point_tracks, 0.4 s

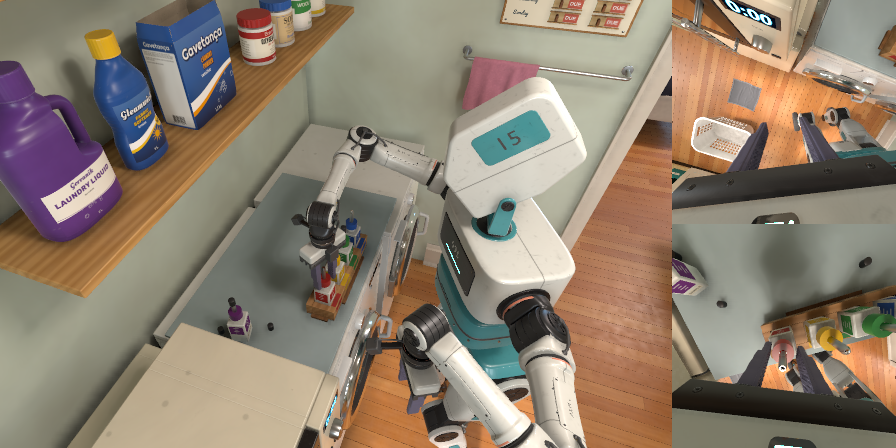R -33 160 1220, 1 71 71, 71 -50 49, 46. L 154 355 889, 1 71 71, -14 -70 70, 60. Base. Camera 1121, -1 -71 -71
0: (322.3, 250.9, 1.135)
1: (315.4, 284.9, 1.204)
2: (331.9, 271.9, 1.236)
10: (414.6, 364.3, 0.804)
11: (402.9, 372.9, 0.916)
12: (412.7, 409.9, 0.861)
base: (0.000, 0.000, 0.000)

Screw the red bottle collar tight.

0: (322.1, 251.1, 1.135)
1: (325.2, 287.6, 1.197)
2: (322.3, 269.5, 1.243)
10: (414.6, 364.3, 0.804)
11: (402.9, 372.9, 0.916)
12: (412.8, 410.0, 0.861)
